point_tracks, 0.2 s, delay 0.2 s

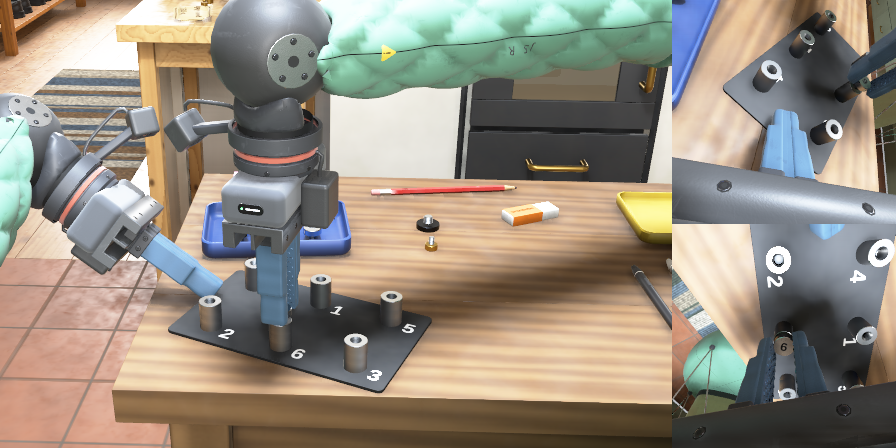R -46 62 702, -1 90 43, 27 -42 87, 18. L -117 55 779, 79 60 12, 3 17 -99, 0. Camera 1227, 1 -90 -43
0: (275.4, 162.1, 0.649)
1: (271.3, 311.5, 0.685)
2: (286.2, 288.6, 0.718)
10: (94.9, 203.8, 0.765)
11: (203.5, 286.3, 0.770)
12: (206.1, 281.1, 0.789)

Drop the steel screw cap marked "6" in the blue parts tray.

0: (274.2, 161.5, 0.650)
1: (272.2, 314.7, 0.681)
2: (283.6, 284.4, 0.724)
10: (96.6, 207.1, 0.766)
11: (204.4, 290.2, 0.771)
12: (207.0, 285.0, 0.790)
